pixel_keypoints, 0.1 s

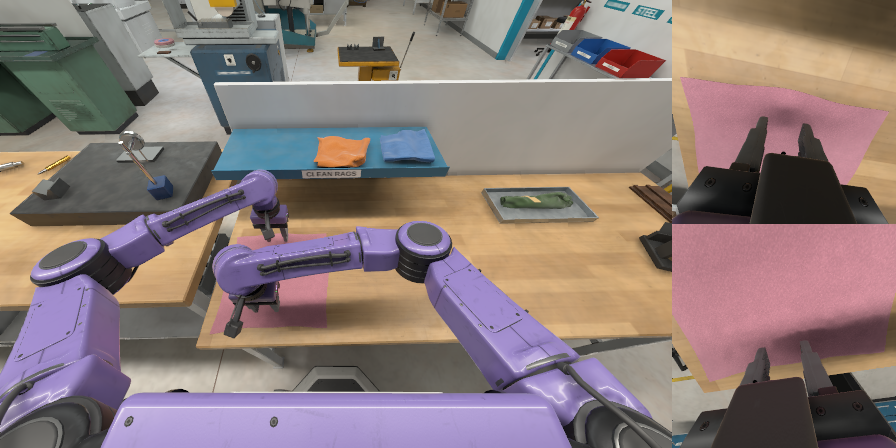R -180 210 578, 0 61 79, 100 -2 2, 42. L -186 39 710, 0 62 79, 100 -3 2, 42. Base. Head 0 52. Camera 630, 0 -62 -79

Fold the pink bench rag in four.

R420600541421625534444624535 L434489533452524528433524529 B500500500
